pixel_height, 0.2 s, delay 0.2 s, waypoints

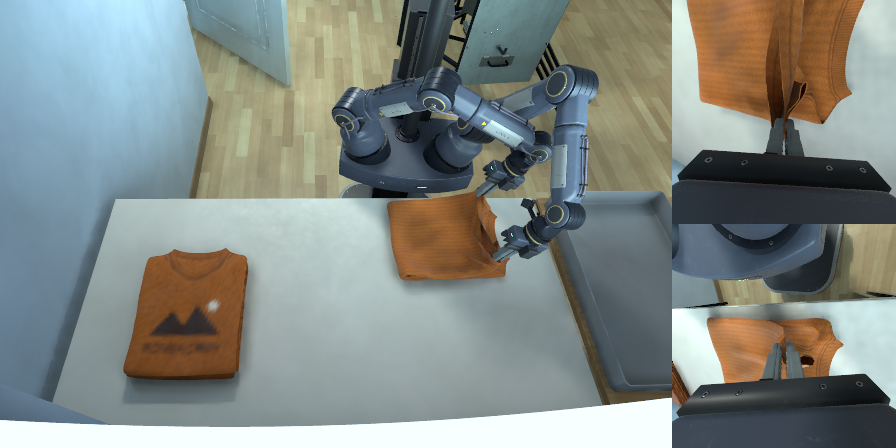R 485 1035 798, -40 92 -1, 92 40 3, 7. L 492 1035 575, -40 92 -1, 92 40 2, 3. Base. Camera 1132, 3 84 55, 100 -3 0

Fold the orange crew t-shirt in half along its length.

R482200057500500500500 L499262057500500501497 B500500500
